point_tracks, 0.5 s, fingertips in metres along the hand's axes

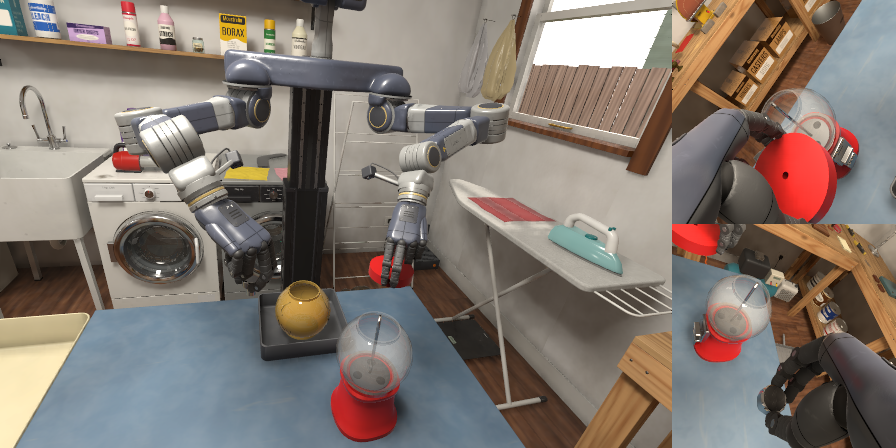R -144 91 557, -9 90 43, 92 24 -31, 18, tips 14 30 124, 24 66 125, 5 59 125, -10 43 56, -22 42 51. L 117 91 704, -9 90 43, 25 -40 88, 84, tips 15 2 124, 24 -97 125, 6 -97 125, -10 -43 56, -22 -42 51. Base. Camera 1468, 9 -90 -43
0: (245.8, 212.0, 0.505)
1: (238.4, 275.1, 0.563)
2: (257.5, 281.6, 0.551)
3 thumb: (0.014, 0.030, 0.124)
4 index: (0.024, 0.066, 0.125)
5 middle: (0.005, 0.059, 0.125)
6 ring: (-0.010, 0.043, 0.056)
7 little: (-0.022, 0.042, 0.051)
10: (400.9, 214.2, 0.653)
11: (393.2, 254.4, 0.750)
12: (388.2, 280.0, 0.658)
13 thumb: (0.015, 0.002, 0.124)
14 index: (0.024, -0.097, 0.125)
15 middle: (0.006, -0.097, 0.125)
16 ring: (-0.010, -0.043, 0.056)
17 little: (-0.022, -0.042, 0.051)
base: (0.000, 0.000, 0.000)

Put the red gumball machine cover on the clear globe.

0: (245.4, 212.2, 0.504)
1: (241.8, 276.7, 0.559)
2: (253.3, 280.6, 0.552)
3 thumb: (0.017, 0.048, 0.119)
4 index: (0.022, 0.052, 0.121)
5 middle: (0.005, 0.055, 0.124)
6 ring: (-0.011, 0.042, 0.056)
7 little: (-0.021, 0.041, 0.051)
10: (393.7, 235.3, 0.547)
11: (385.4, 281.1, 0.638)
12: (379.3, 310.8, 0.559)
13 thumb: (0.016, -0.024, 0.124)
14 index: (0.023, -0.083, 0.126)
15 middle: (0.006, -0.085, 0.125)
17 little: (-0.021, -0.042, 0.051)
